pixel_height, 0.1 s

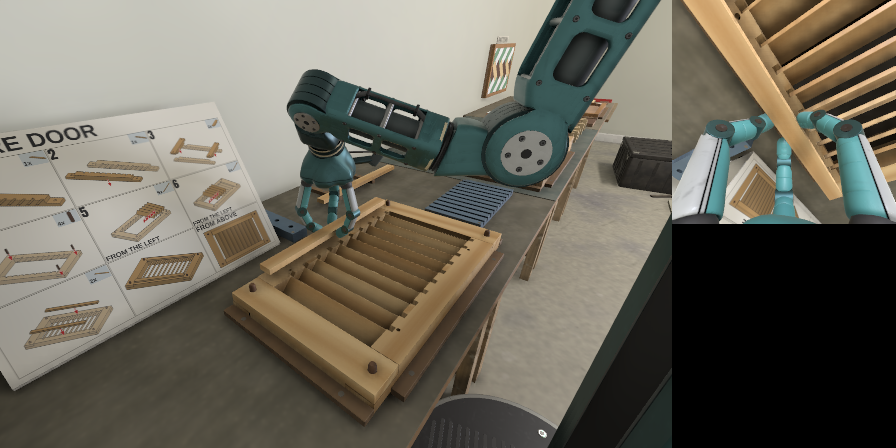R -18 300 541, -1 100 0, -17 0 -98, 29, tips 0 -22 151, 22 13 152, -18 11 151. Base. Camera 357, -1 48 88, 100 2 0

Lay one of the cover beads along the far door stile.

R330225057499500499485t500503499i492495496m505497498 B500500500
